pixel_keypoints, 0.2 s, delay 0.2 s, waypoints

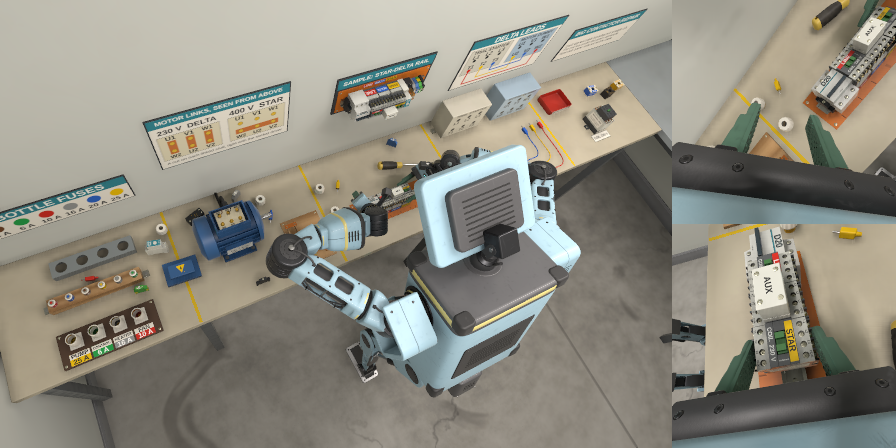R 266 -123 1735, -73 52 44, -43 -85 30, 64. L 87 -79 1532, -16 -35 92, 63 68 37, 55. Base. Camera 1560, 14 -39 -91

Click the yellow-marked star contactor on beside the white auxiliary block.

R592426503571464504562441502 L532481500531475500518453500 B500500500
